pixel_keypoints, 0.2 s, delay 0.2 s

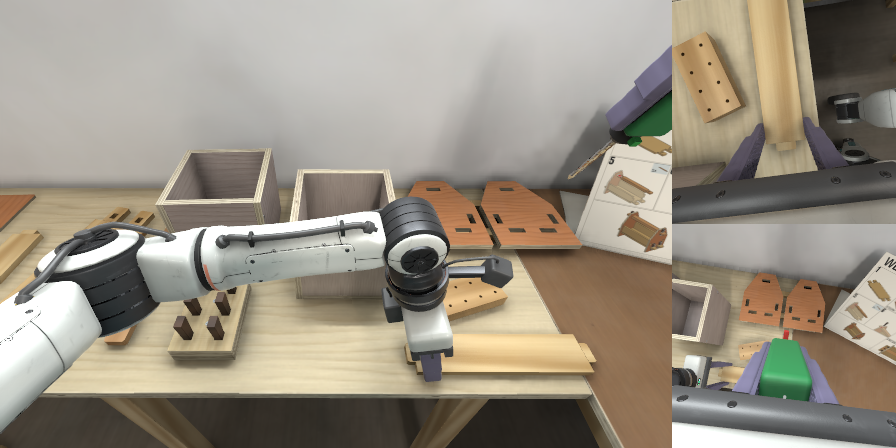R 330 -116 342, -1 41 91, 100 0 1, 42. L 139 194 493, 25 71 66, 1 68 -73, 59. Base. Head 0 43. Camera 496, 0 -73 -68

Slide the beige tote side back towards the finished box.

R904157495783335497832335496 L534624501550721508544656494 B500500500 E501500
